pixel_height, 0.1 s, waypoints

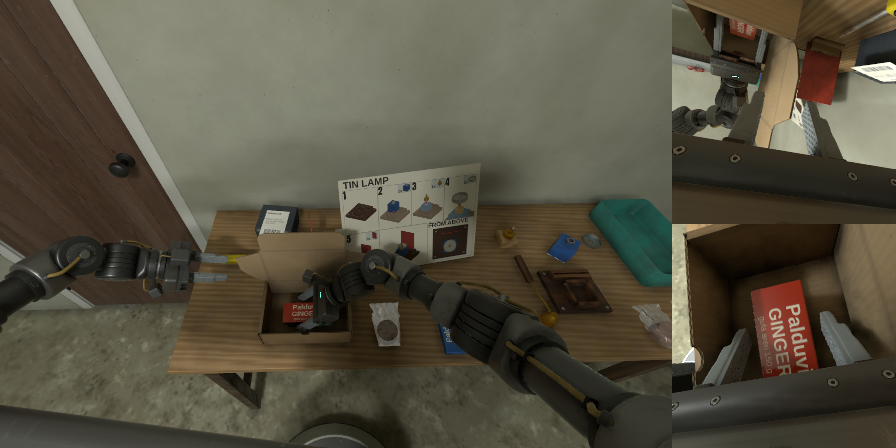R -89 770 335, -66 75 -2, -3 0 100, 75. L -281 630 385, 86 46 21, -24 0 97, 42. Base. Head 6 50. Camera 810, 0 77 64, 100 0 0

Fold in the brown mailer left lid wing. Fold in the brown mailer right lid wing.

R301307060500500500497 L221267180 B500500500 E499500
